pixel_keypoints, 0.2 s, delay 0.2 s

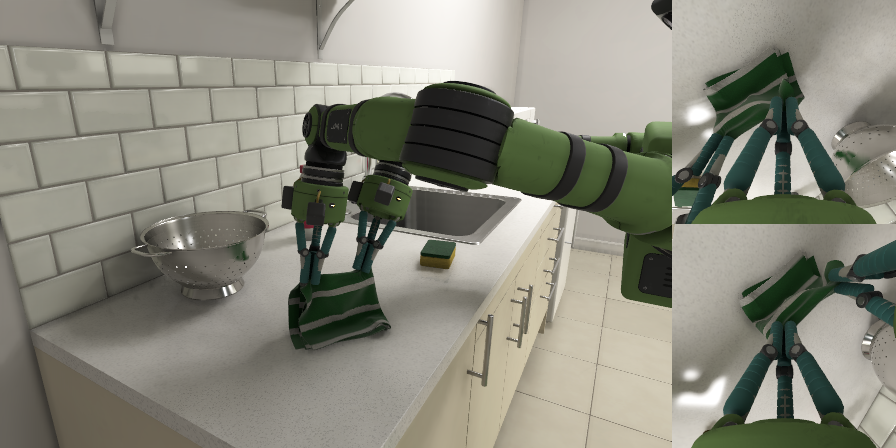R 44 68 739, -32 95 -6, -84 -31 -44, 4. L -40 81 696, -13 98 15, -88 -4 -47, 6. Camera 383, -2 -95 -30

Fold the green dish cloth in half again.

R536498564515591580506587583 L472506584456608591468606587
